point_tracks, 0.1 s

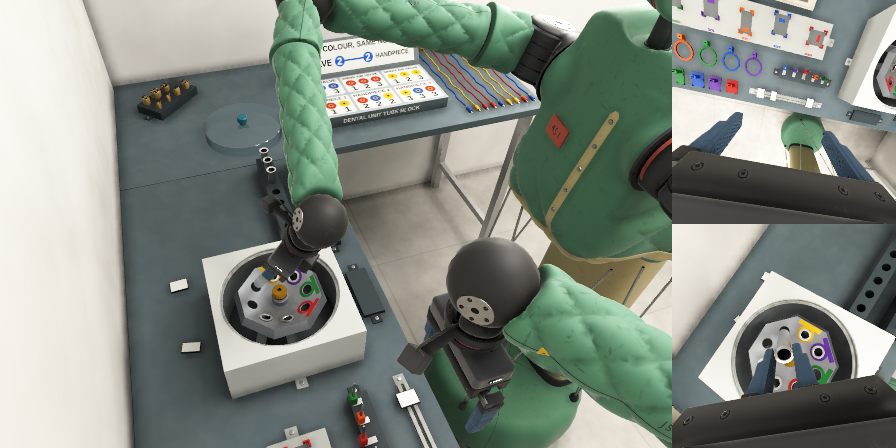R -120 85 956, -46 43 78, 45 -64 62, 24. L 150 200 638, -2 69 73, -31 -69 65, 110. Base. Camera 947, 2 -69 -73
0: (297.6, 242.3, 0.863)
1: (266.5, 275.2, 0.942)
2: (278.5, 259.2, 0.970)
10: (471.7, 328.5, 0.550)
11: (429.6, 335.6, 0.680)
12: (476.5, 426.6, 0.595)
base: (0.000, 0.000, 0.000)

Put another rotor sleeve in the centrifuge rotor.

0: (297.3, 244.0, 0.870)
1: (269.8, 272.2, 0.957)
2: (275.2, 265.0, 0.969)
10: (471.4, 327.3, 0.551)
11: (429.4, 334.7, 0.680)
12: (476.3, 425.5, 0.596)
